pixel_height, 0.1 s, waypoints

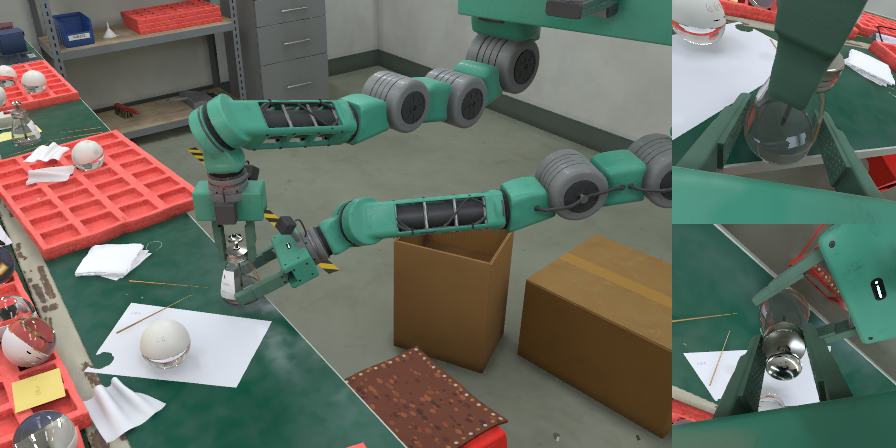R -193 616 977, 0 100 0, 100 0 -6, 39. L -201 670 974, -90 35 -25, -27 0 96, 70. Base. Camera 690, -2 49 87, 100 4 0

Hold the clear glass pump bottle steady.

R237258074500579500486 L236285021500500500485 B500500500
